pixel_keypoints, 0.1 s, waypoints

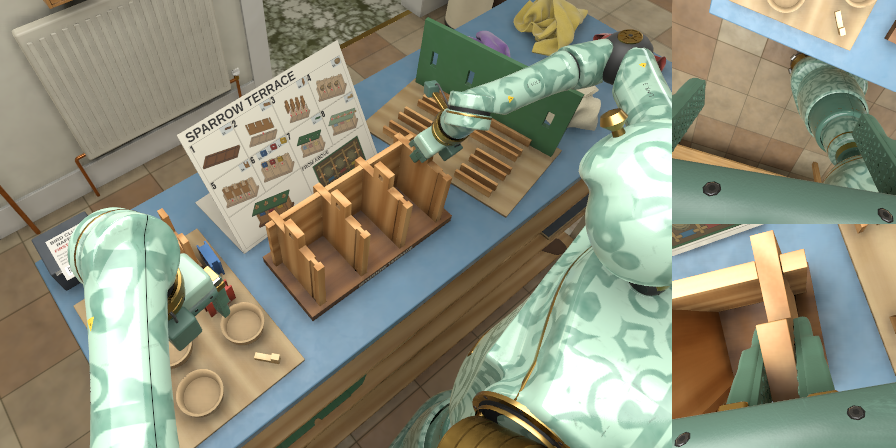R 177 -148 1095, -26 23 94, 78 -52 34, 16. L -184 142 630, 0 55 83, 67 -62 41, 110. Base. Camera 1005, 0 -55 -83

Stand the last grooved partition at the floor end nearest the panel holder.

R609360500571405495594383504 L319609501 B500501500
